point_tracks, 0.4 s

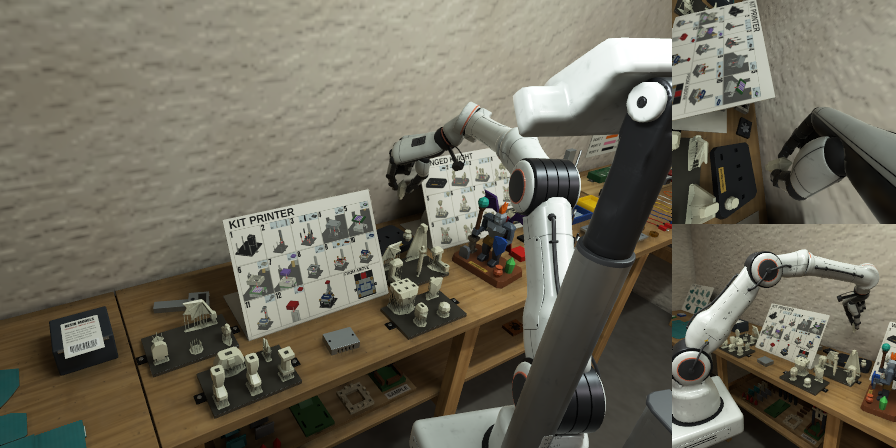R 197 -112 1423, -6 62 78, -97 -21 9, 8, tips 22 46 176, 23 86 178, 10 64 89, -15 61 79, -31 60 73. Base. Camera 853, 6 -86 -51
0: (408.7, 155.6, 1.329)
1: (405.8, 186.1, 1.422)
2: (396.6, 184.2, 1.424)
3: (0.022, 0.046, 0.176)
4: (0.023, 0.086, 0.178)
5: (0.010, 0.064, 0.089)
6: (-0.015, 0.061, 0.079)
7: (-0.031, 0.060, 0.073)
base: (0.000, 0.000, 0.000)

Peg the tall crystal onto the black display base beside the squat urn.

0: (411.3, 158.4, 1.412)
1: (407.0, 186.2, 1.507)
2: (400.8, 184.9, 1.508)
3: (0.024, 0.062, 0.172)
4: (0.025, 0.069, 0.173)
6: (-0.015, 0.062, 0.079)
7: (-0.030, 0.059, 0.073)
